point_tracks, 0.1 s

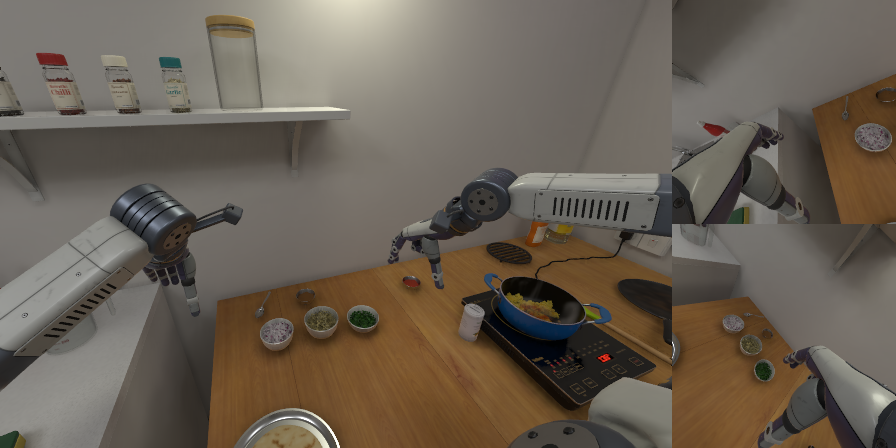R 168 97 578, 0 90 44, -61 -34 71, 96, tips 15 -12 123, 24 105 124, 6 106 125, -10 40 67, -21 39 60. L -283 129 517, 0 90 44, 61 34 -71, 96, tips 15 12 123, 21 -106 124, 4 -106 125, -13 -107 122, -28 -104 102. Base. Head -38 26. Camera 1471, 0 -90 -44
0: (421.5, 217.2, 0.526)
1: (437.9, 282.0, 0.537)
2: (392.9, 256.7, 0.620)
3: (0.015, -0.012, 0.123)
4: (0.024, 0.105, 0.124)
5: (0.006, 0.106, 0.125)
6: (-0.010, 0.040, 0.067)
7: (-0.021, 0.039, 0.060)
10: (169.2, 235.5, 0.465)
11: (193.6, 308.1, 0.476)
12: (179.8, 276.1, 0.559)
13: (0.015, 0.012, 0.123)
14: (0.021, -0.106, 0.124)
15: (0.004, -0.106, 0.125)
16: (-0.013, -0.107, 0.122)
17: (-0.028, -0.104, 0.102)
base: (0.000, 0.000, 0.000)
head: (-0.661, 0.452)

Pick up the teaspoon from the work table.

0: (421.7, 217.3, 0.526)
1: (437.9, 282.1, 0.537)
2: (393.0, 256.7, 0.620)
5: (0.005, 0.106, 0.125)
6: (-0.010, 0.041, 0.066)
7: (-0.021, 0.038, 0.060)
10: (169.5, 235.4, 0.465)
11: (193.8, 308.0, 0.476)
12: (179.9, 276.1, 0.559)
base: (-0.005, -0.017, 0.115)
